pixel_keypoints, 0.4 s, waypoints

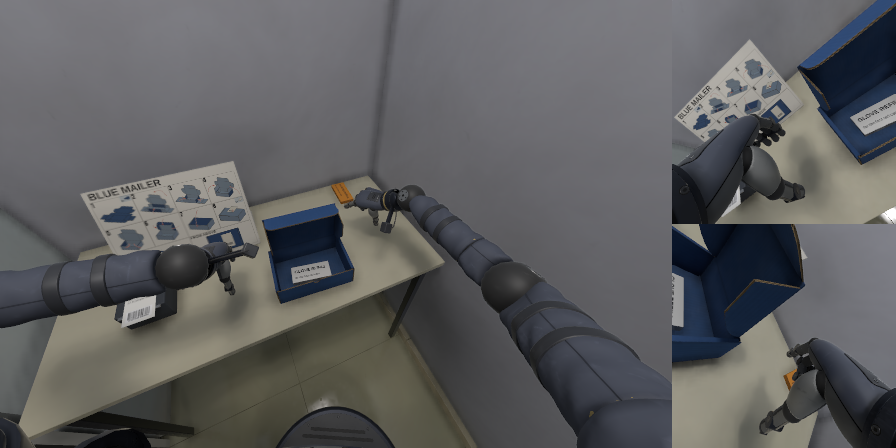R 86 -33 831, -9 39 92, -86 -50 13, 72, tips 15 -12 123, 15 106 124, 6 44 74, -10 40 66, -21 39 60. L -264 124 604, 1 68 74, 32 69 -64, 79, tips 15 0 124, 21 -95 124, 4 -93 125, -12 -92 121, -28 -93 108. Base. Camera 704, 0 -69 -73

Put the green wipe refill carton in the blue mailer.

R531459500534493501513476499t500501500i500500500m500500501r500500500l500500500 L376529500395603491393545508t498536482i500465483m500463484r500466487l497470478
